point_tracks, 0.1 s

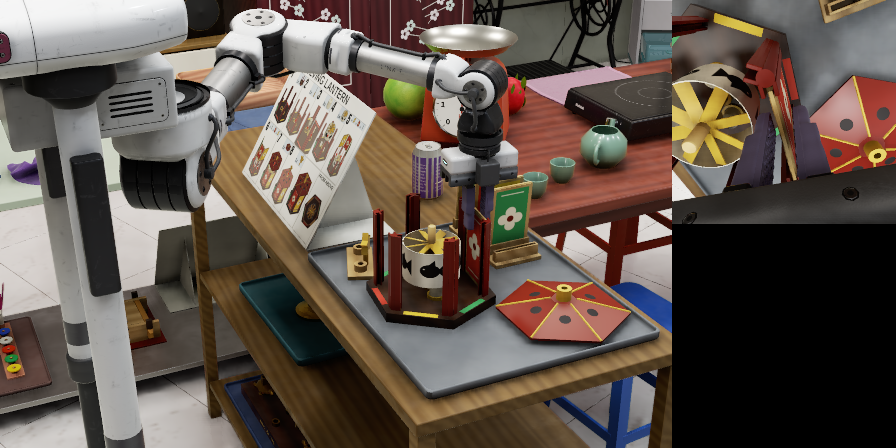R 224 -7 1740, 2 90 44, 96 -14 23, 16. Base. Camera 894, -2 -90 -44
0: (478.6, 148.5, 1.688)
1: (465.3, 220.4, 1.736)
2: (486.6, 217.2, 1.744)
base: (0.000, 0.000, 0.000)

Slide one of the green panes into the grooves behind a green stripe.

0: (479.2, 137.4, 1.682)
1: (466.0, 209.9, 1.730)
2: (487.3, 206.7, 1.738)
